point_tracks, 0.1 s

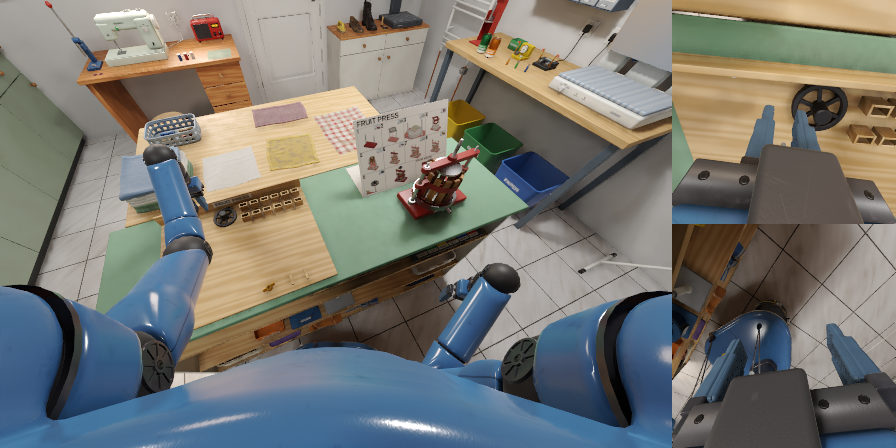R 402 258 734, 0 56 83, 94 29 -19, 94. L -494 -60 817, 1 56 83, 96 -24 16, 24. Base. Camera 1582, 0 -56 -83
0: (477.0, 290.3, 0.635)
1: (439.8, 295.4, 0.746)
2: (476.1, 308.0, 0.723)
10: (180.6, 183.0, 0.718)
11: (205.8, 205.0, 0.820)
12: (193.2, 207.8, 0.814)
base: (0.000, 0.000, 0.000)

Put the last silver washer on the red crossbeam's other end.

0: (477.0, 290.3, 0.635)
1: (439.8, 295.4, 0.746)
2: (476.1, 308.0, 0.724)
10: (166.3, 185.4, 0.717)
11: (193.2, 206.7, 0.821)
12: (180.4, 209.9, 0.812)
